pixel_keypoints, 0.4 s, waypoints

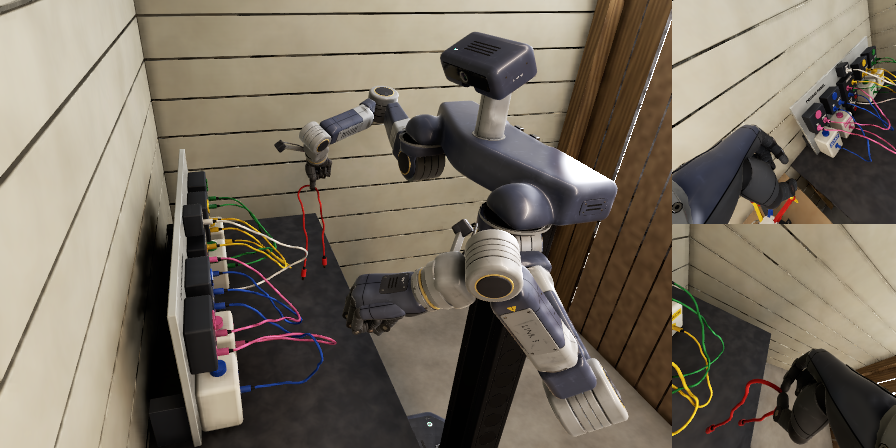R -71 -114 1486, -2 86 51, 4 -50 86, 0, tips 18 37 107, 20 53 108, 6 45 64, -10 42 57, -22 41 52. L 47 154 732, -19 72 67, 95 31 -5, 12, tips 15 -28 124, 16 -66 125, 6 -44 75, -10 -40 66, -21 -39 59. Base. Camera 1014, 2 -86 -51

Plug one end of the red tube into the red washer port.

R476391500t501505498i501495498m500500500r499499500l500500500 L550572500538650500520642500t500500500i500500500m500500500r500500499l501500499 B500500500
